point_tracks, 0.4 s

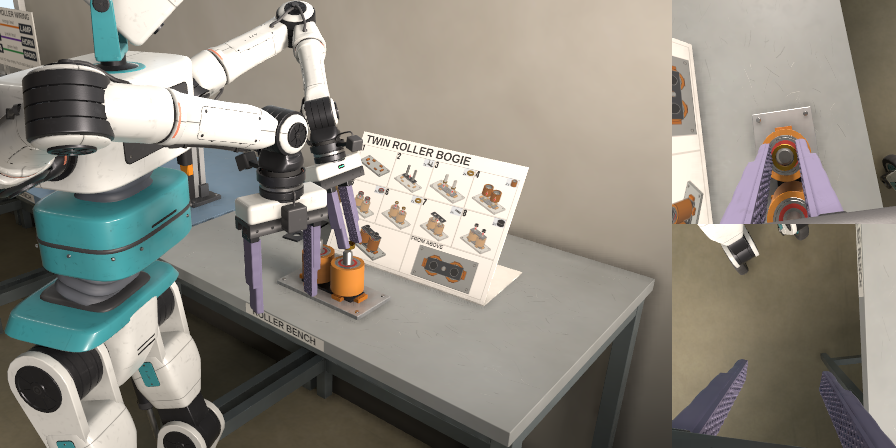R -79 108 1039, -1 92 40, 83 -22 52, 83. L 27 33 1378, 22 96 19, -66 29 -70, 28. Base. Camera 1519, 1 -92 -40
0: (281.4, 221.7, 0.991)
1: (253.2, 303.1, 1.013)
2: (311.7, 284.8, 1.066)
10: (335.0, 181.8, 1.355)
11: (340.5, 242.8, 1.362)
12: (355.7, 235.4, 1.395)
base: (0.000, 0.000, 0.000)

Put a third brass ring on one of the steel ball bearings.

10: (335.0, 187.9, 1.362)
11: (344.9, 246.4, 1.378)
12: (351.4, 243.2, 1.392)
